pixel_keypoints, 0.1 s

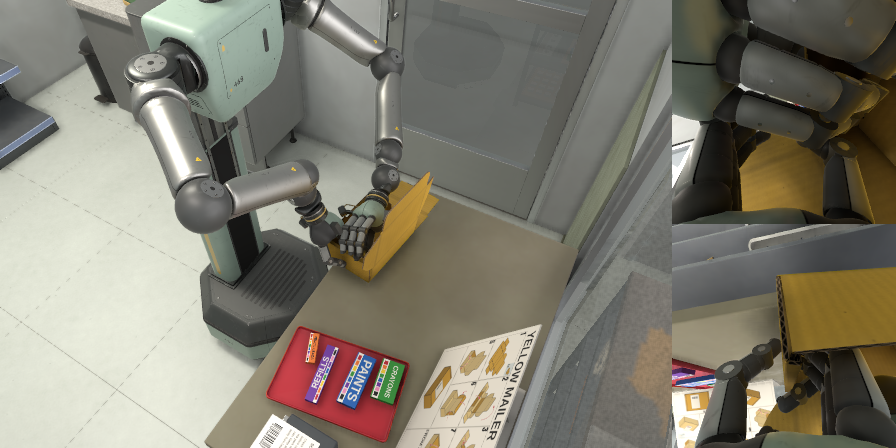R 22 93 1302, 46 74 50, 58 -67 47, 6, tips 0 -11 144, 23 13 145, 0 13 147, -23 12 146. L 49 73 1235, -36 83 -44, 37 55 74, 16, tips 0 11 141, 23 -23 147, 0 -22 147, -23 -23 147. Base. Camera 1934, -3 -64 -77

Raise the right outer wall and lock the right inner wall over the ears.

R486501500506555501509547499t500504499i500496498m500499499r500493498 L534487508522555518513536500t500531506i500500500m500500500r500500500 B500500500
